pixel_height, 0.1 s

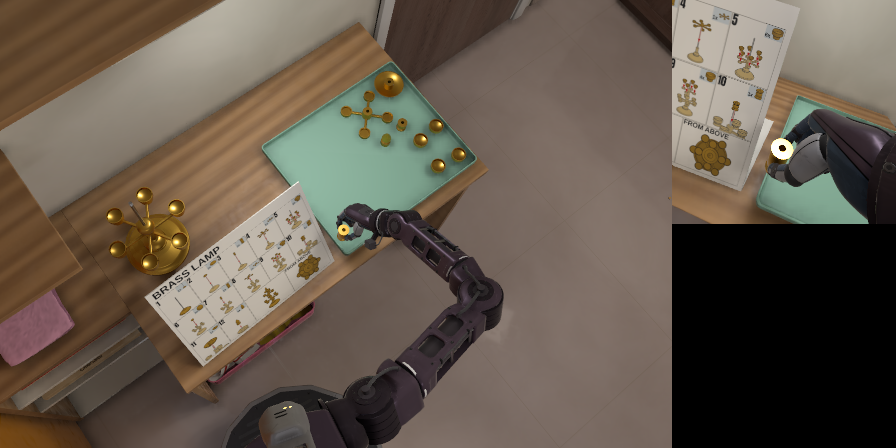R 118 1568 496, -35 91 -24, -57 0 82, 11, tips 13 22 104, 13 54 105, 5 38 53, -9 36 47, -18 35 43. Base. Camera 1688, 6 95 31, 100 -6 0

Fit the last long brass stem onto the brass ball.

R331224169500501500489t502515496i502485495m500500499r500500500l500500500 B500500500
